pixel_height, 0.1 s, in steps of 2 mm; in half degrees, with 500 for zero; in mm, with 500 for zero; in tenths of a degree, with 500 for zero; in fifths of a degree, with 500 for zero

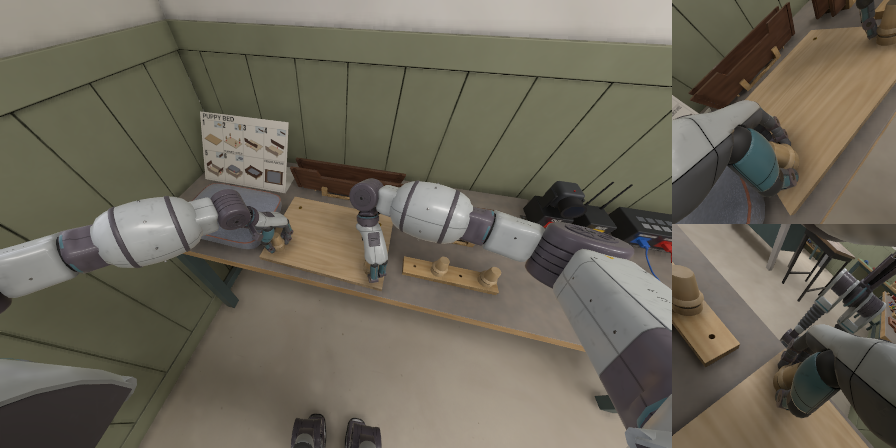R 120 663 384, -1 99 12, 11 12 -99, 37, tips 19 39 151, 35 94 154, 9 99 154. L -211 664 466, -8 99 -10, -59 -13 -79, 37, tips 26 -31 153, 34 -88 154, 9 -88 154. Base. Head 5 50. Camera 1525, 0 77 64, 100 0 0

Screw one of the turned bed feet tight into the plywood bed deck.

R370262431502501500485t505522492i498488498m499482496 L276244430498501501485t498474493i498515496m499515495 B500500500 E500500
